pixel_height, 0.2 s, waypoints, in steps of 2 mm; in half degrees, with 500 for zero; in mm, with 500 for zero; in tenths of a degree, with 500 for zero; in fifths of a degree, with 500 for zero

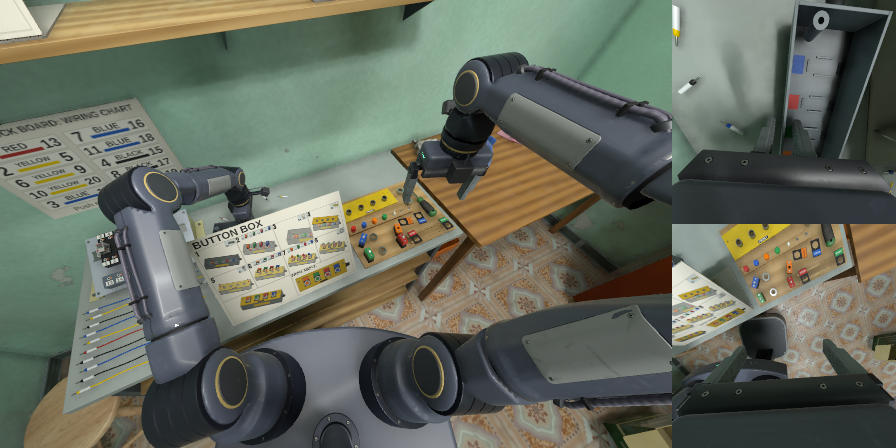R 209 383 347, 0 100 0, 100 0 7, 110. L -318 736 531, 0 100 0, 13 0 -99, 25. Base. Head -4 55. Camera 1559, 0 82 58, 100 0 0

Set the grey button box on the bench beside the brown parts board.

R434194588500500500500 L250221410500500500475
